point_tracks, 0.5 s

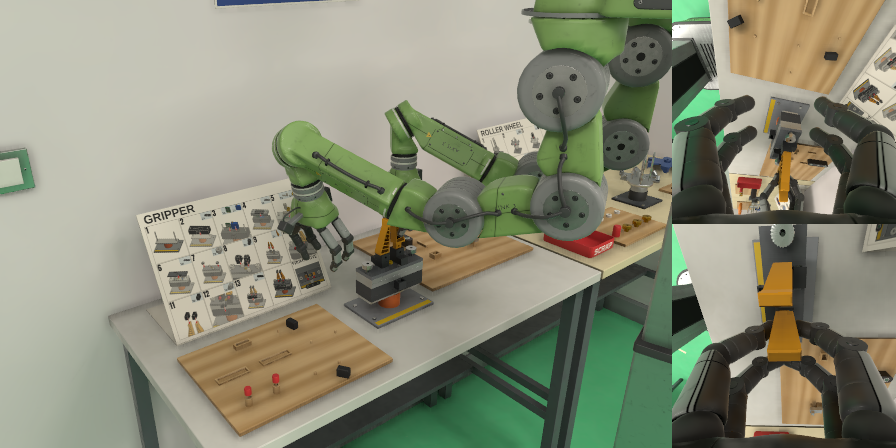R 157 9 1403, 3 93 37, -59 -28 76, 12, tips 19 -13 146, 18 15 146, -18 5 143, -18 -6 143. L -23 62 1204, 18 80 57, -76 -25 60, 59, tips 19 38 146, 18 -37 146, -18 -38 146, -18 37 146. Base. Camera 762, -2 -92 -40
0: (402.5, 178.1, 1.359)
1: (406.4, 228.9, 1.391)
2: (397.2, 225.0, 1.415)
3: (0.019, -0.013, 0.146)
4: (0.018, 0.015, 0.146)
5: (-0.018, 0.005, 0.143)
6: (-0.018, -0.006, 0.143)
10: (311.5, 205.0, 1.136)
11: (309.5, 248.2, 1.228)
12: (338.7, 259.3, 1.180)
13: (0.019, 0.038, 0.146)
14: (0.018, -0.037, 0.146)
15: (-0.018, -0.038, 0.146)
16: (-0.018, 0.037, 0.146)
base: (0.000, 0.000, 0.000)

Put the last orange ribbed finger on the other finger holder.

0: (403.2, 183.4, 1.365)
1: (405.3, 233.1, 1.401)
2: (399.5, 230.6, 1.416)
3: (0.019, 0.002, 0.140)
4: (0.018, -0.006, 0.137)
5: (-0.018, -0.007, 0.137)
6: (-0.018, 0.007, 0.137)
10: (311.5, 205.0, 1.136)
11: (309.4, 248.2, 1.228)
12: (338.7, 259.3, 1.181)
14: (0.018, -0.038, 0.146)
